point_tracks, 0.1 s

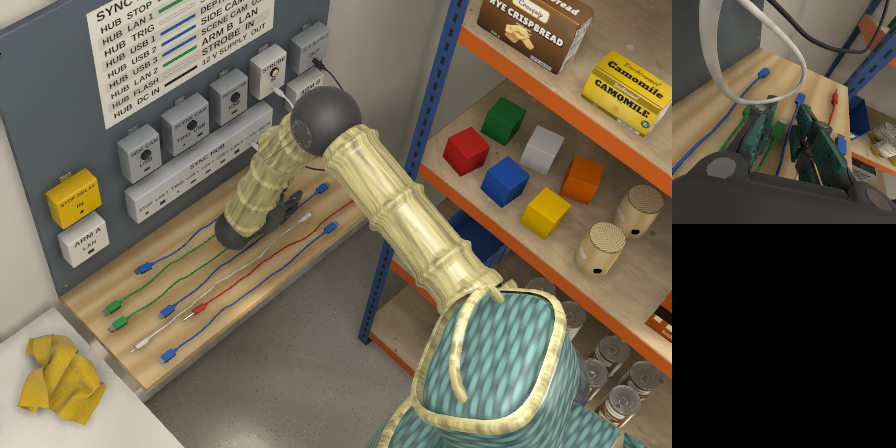R -112 -60 2022, 42 -31 85, 84 49 -23, 27. Base. Camera 1696, 11 -56 -82
0: (260.6, 212.5, 1.920)
1: (277.8, 191.9, 2.028)
2: (294.6, 201.7, 2.017)
base: (0.000, 0.000, 0.000)

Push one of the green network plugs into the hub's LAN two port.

0: (254.8, 211.6, 1.931)
1: (278.2, 192.2, 2.035)
2: (293.3, 203.6, 2.021)
